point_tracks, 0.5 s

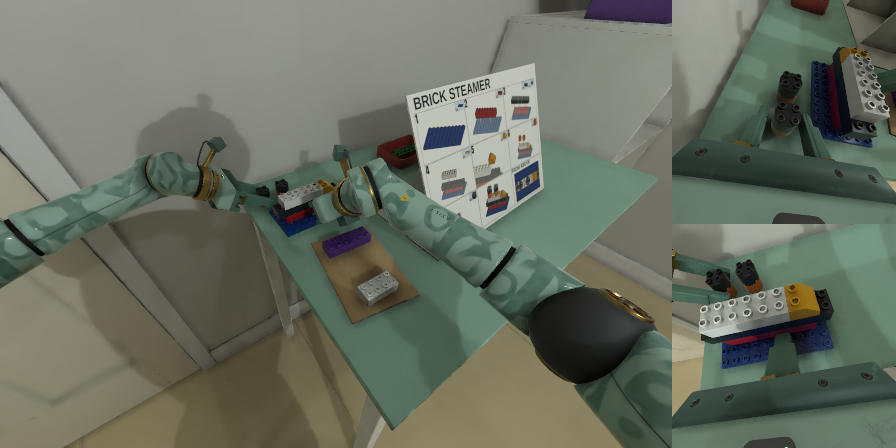R -29 -32 592, -41 11 91, 82 -39 42, 0. L -174 -66 631, 68 11 73, 57 55 -61, 44. Base. Camera 394, 0 -74 -67
0: (345.8, 198.5, 0.483)
1: (318.2, 210.6, 0.588)
2: (325.7, 207.3, 0.596)
10: (211.6, 184.8, 0.544)
11: (267.9, 202.3, 0.612)
12: (257.3, 189.4, 0.651)
base: (0.000, 0.000, 0.000)

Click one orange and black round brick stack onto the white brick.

0: (345.8, 201.3, 0.489)
1: (319.0, 213.7, 0.594)
2: (326.4, 210.5, 0.602)
10: (212.2, 184.9, 0.545)
11: (264.5, 198.0, 0.627)
12: (261.2, 194.0, 0.639)
